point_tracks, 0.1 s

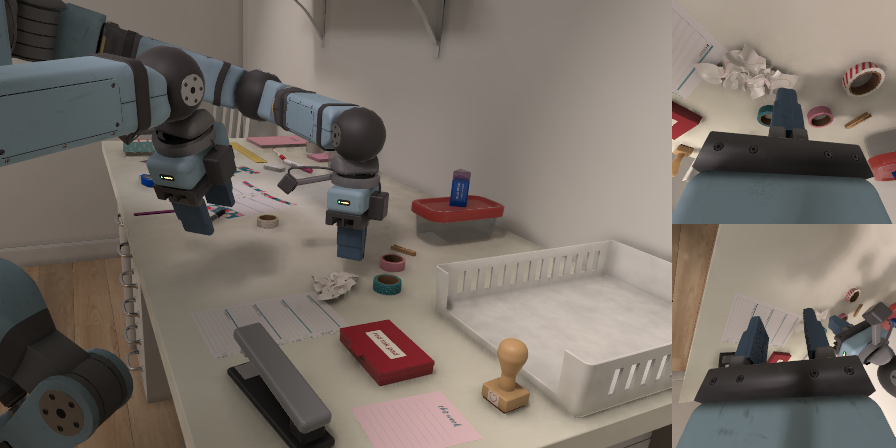R -161 -18 686, 9 74 66, 34 -65 68, 45. L 22 39 819, -5 95 31, 34 -28 90, 0. Camera 341, 6 -95 -32
0: (180.6, 126.9, 0.607)
1: (194.4, 225.6, 0.664)
2: (219.9, 192.9, 0.708)
10: (355.0, 170.9, 0.781)
11: (352.0, 246.9, 0.828)
12: (347.8, 251.2, 0.810)

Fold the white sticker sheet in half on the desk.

0: (180.6, 126.7, 0.606)
1: (194.4, 225.5, 0.664)
2: (219.9, 192.8, 0.708)
10: (353.5, 182.6, 0.790)
11: (350.6, 257.1, 0.836)
12: (346.4, 261.6, 0.818)
